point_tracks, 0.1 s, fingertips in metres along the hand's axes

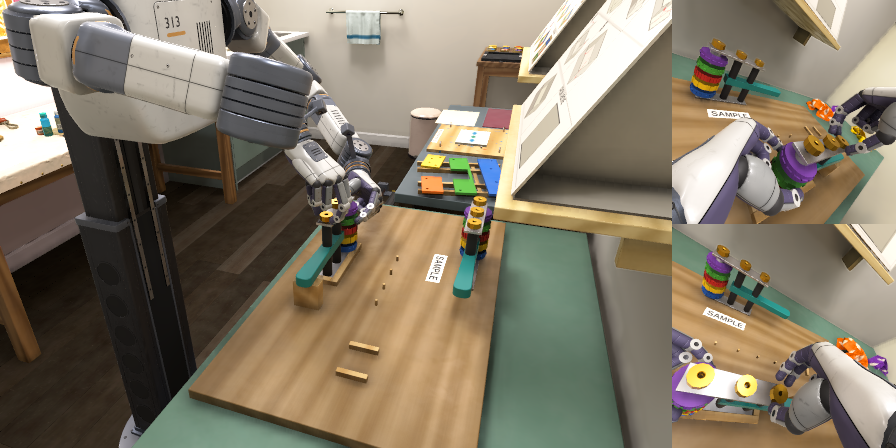R -17 -22 917, 1 89 46, 78 28 -56, 29, tips 15 25 124, 24 69 125, 6 69 125, -10 40 66, -22 39 59. L 23 -18 1033, -54 67 -52, -82 -26 51, 32, tips 15 -14 125, 15 -77 125, 6 -45 63, -10 -43 56, -22 -42 51. Base. Camera 567, -1 -89 -46
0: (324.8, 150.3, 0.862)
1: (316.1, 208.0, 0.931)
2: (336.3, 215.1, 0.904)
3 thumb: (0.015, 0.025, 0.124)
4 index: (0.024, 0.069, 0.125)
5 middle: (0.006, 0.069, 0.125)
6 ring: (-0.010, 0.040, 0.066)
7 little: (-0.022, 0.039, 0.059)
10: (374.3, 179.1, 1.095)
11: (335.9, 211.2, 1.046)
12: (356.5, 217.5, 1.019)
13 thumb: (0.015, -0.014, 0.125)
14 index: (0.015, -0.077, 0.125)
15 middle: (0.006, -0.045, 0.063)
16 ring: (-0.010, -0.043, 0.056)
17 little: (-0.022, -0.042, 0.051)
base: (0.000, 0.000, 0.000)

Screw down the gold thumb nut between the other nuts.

0: (325.2, 143.9, 0.857)
1: (314.9, 201.8, 0.928)
2: (338.3, 209.8, 0.897)
3 thumb: (0.015, 0.021, 0.124)
4 index: (0.024, 0.072, 0.125)
5 middle: (0.006, 0.073, 0.125)
6 ring: (-0.010, 0.040, 0.065)
7 little: (-0.021, 0.039, 0.059)
10: (374.3, 179.2, 1.095)
11: (338.9, 212.3, 1.043)
12: (353.6, 216.8, 1.024)
13 thumb: (0.014, -0.030, 0.123)
14 index: (0.016, -0.062, 0.123)
17 little: (-0.021, -0.042, 0.052)
